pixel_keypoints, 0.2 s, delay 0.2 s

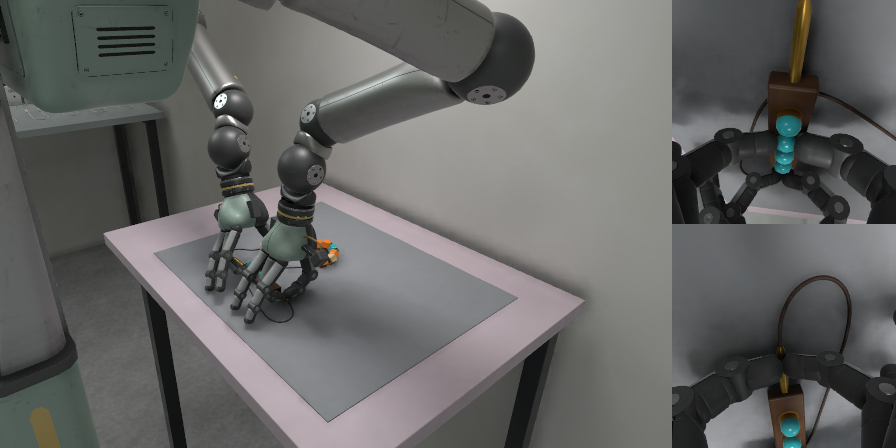R -91 130 843, -16 93 33, -76 10 -65, 0, tips 0 -10 129, 23 79 145, 0 6 132, -23 78 145. L -148 90 900, 20 98 6, 77 -19 60, 9, tips 0 16 128, 23 -82 143, 0 -11 130, -23 -82 143. Base. Camera 487, 2 -90 -43

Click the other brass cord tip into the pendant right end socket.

R456514500452607502441612498t500497500i500500500m500503500r500500500 L406477500427568502411575499t500502500i500503501m500499500r500503502 B500500500
